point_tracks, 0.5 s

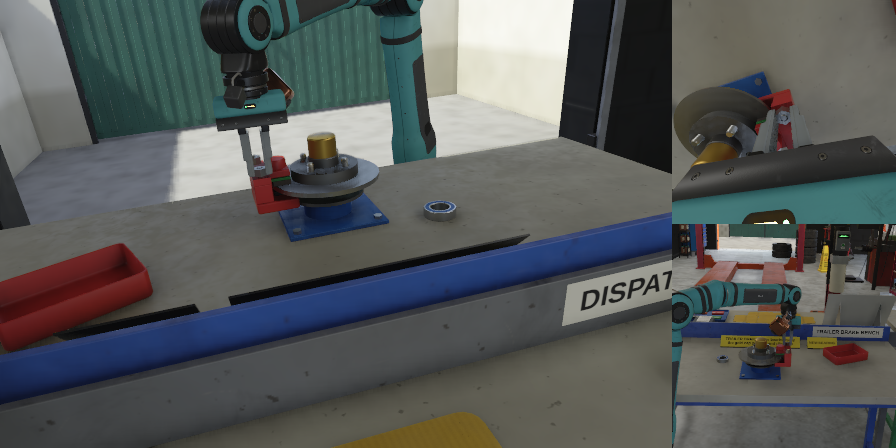R -129 -95 818, 8 90 42, -98 15 -14, 18. Camera 371, -8 -90 -42
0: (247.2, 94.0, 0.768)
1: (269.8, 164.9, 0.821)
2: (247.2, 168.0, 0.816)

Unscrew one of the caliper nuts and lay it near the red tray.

0: (247.3, 93.5, 0.768)
1: (260.4, 164.1, 0.828)
2: (256.6, 167.9, 0.810)
